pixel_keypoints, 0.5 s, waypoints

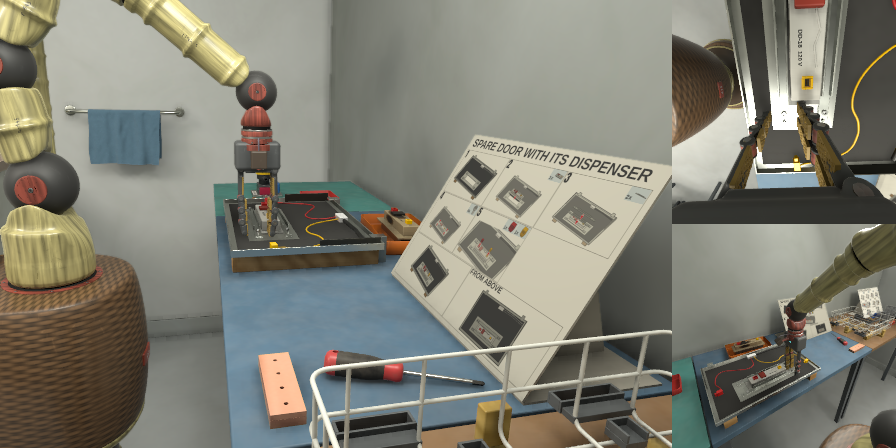R -168 3 1072, -3 97 25, 97 -3 24, 42. Camera 301, 2 -97 -25

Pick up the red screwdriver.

R421409494405492493438491495
